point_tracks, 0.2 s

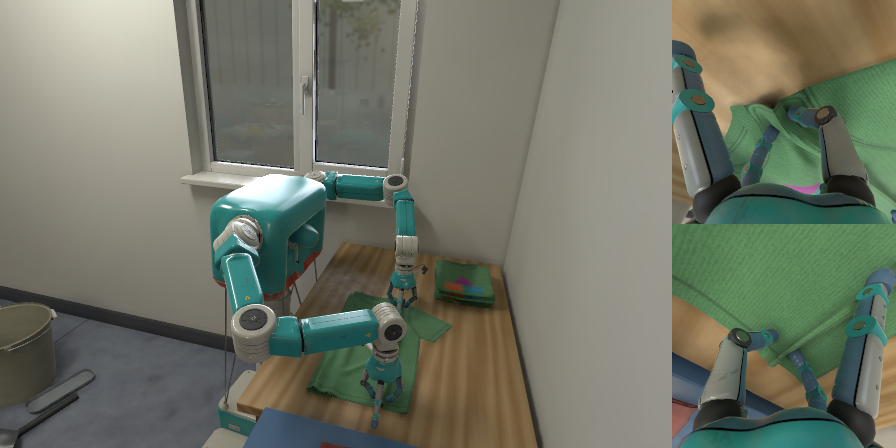R 110 418 961, -2 93 38, 96 12 -24, 22, tips 0 -17 123, 93 0 111, 0 18 123, -96 0 109. L 220 268 1334, -2 93 38, 96 12 -24, 19, tips 0 16 123, 96 0 109, 0 -17 122, -95 0 110. Base. Camera 1560, 3 -93 -38
0: (383.7, 355.5, 0.916)
1: (371.8, 393.2, 0.966)
2: (389.0, 397.1, 0.956)
3: (0.000, -0.017, 0.123)
4: (0.093, 0.000, 0.111)
5: (0.000, 0.018, 0.123)
6: (-0.096, 0.000, 0.109)
10: (403.1, 271.4, 1.289)
11: (406.0, 303.7, 1.330)
12: (394.4, 301.7, 1.339)
13: (0.000, 0.016, 0.123)
14: (0.096, 0.000, 0.109)
15: (0.000, -0.017, 0.122)
16: (-0.095, 0.000, 0.110)
base: (0.000, 0.000, 0.000)

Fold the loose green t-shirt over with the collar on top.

0: (382.2, 355.6, 0.917)
1: (371.7, 393.5, 0.967)
2: (386.0, 396.7, 0.958)
3: (0.000, -0.013, 0.123)
4: (0.096, 0.000, 0.108)
5: (0.000, 0.014, 0.123)
10: (402.2, 271.7, 1.290)
11: (404.2, 303.7, 1.332)
12: (394.4, 302.1, 1.340)
13: (0.000, 0.012, 0.123)
14: (0.097, 0.000, 0.109)
15: (0.000, -0.013, 0.122)
16: (-0.096, 0.000, 0.109)
